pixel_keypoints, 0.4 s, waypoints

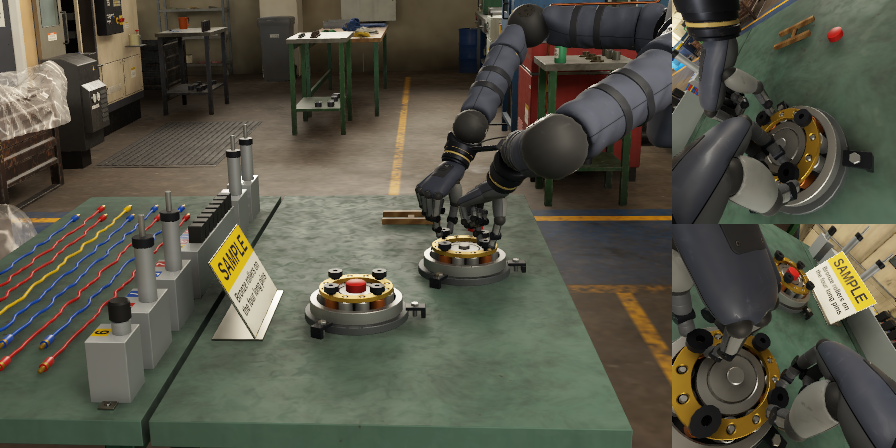R 218 11 1841, 2 96 27, -73 20 -65, 10, tips 17 28 124, 18 61 125, 7 45 63, -10 43 56, -22 42 50. L 292 31 1759, 2 96 26, 55 21 -81, 9, tips 15 -30 124, 15 -63 125, 7 -45 62, -10 -43 56, -22 -42 51. Base. Camera 1435, -3 -96 -27

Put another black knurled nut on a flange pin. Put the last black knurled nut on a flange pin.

R605422500609506498601509502t504517495i501483494m500500500r500500500l501499501 L649434500651525502645522498t502483495i503516494r500500500l500500500 B500500500
